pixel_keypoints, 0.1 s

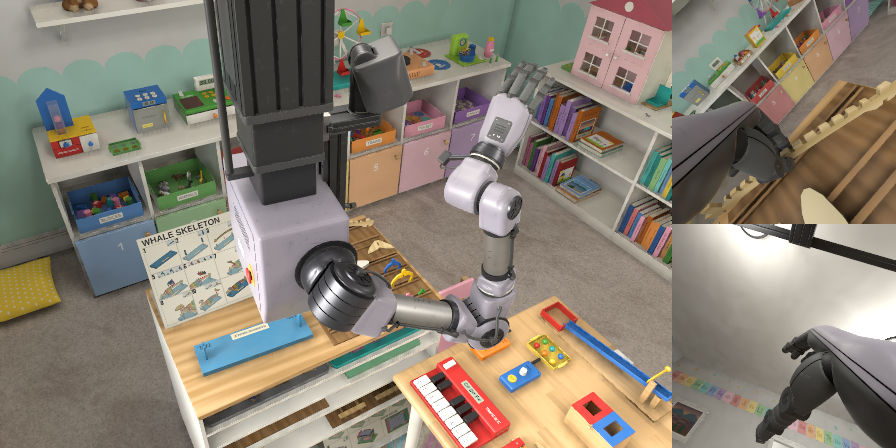R 354 -246 1060, 63 -51 59, 1 -75 -66, 96, tips 15 -12 123, 26 105 124, 5 106 125, -16 106 122, -40 102 103. L -28 7 2033, -1 79 61, 23 59 -77, 1, tips 15 -38 124, 21 -54 126, 5 -54 125, -12 -41 58, -27 -38 53. Base. Camera 1388, 2 -77 -64

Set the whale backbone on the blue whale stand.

R653346500t500500500i500500500r500500500 L494462493493505494493502490t502485494i499510496m500507496r500499498l500499499 B500500500
